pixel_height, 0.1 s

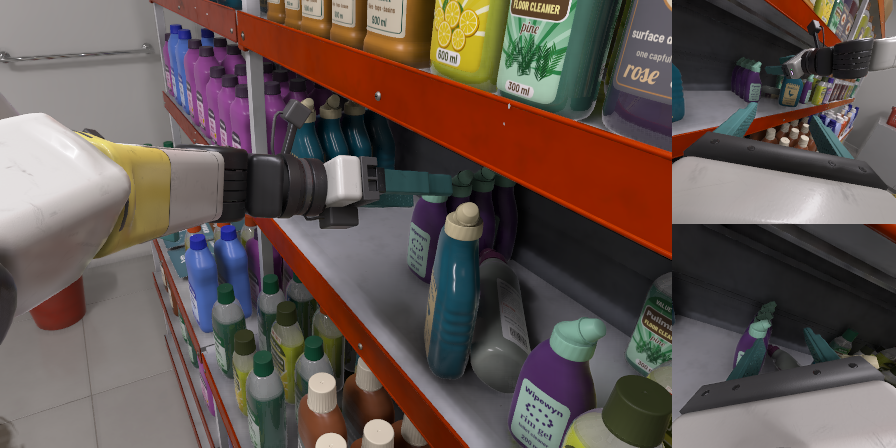R 110 263 569, 90 21 39, 44 -55 -71, 67. L -197 329 625, 94 4 -33, -33 0 -94, 90. Camera 431, 1 48 88, 100 -2 0

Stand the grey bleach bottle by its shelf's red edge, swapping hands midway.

R417201153482501501500 L190214101
